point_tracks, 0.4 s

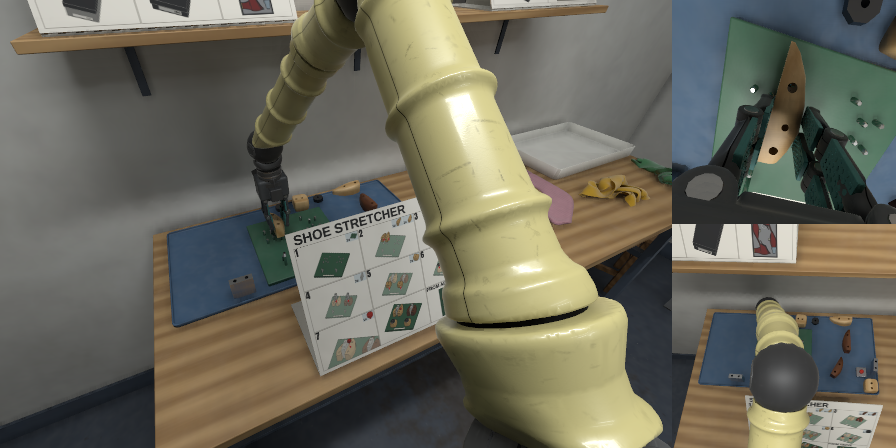R -172 -15 905, 1 77 63, 91 -27 32, 31. Base. Head -31 39. Camera 639, 0 -77 -63
0: (270.5, 183.0, 0.829)
1: (267.7, 220.3, 0.896)
2: (284.5, 215.7, 0.913)
base: (0.000, 0.000, 0.000)
head: (-0.540, 0.686)

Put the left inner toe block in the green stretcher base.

0: (271.7, 182.7, 0.829)
1: (270.2, 219.7, 0.898)
2: (283.8, 216.0, 0.911)
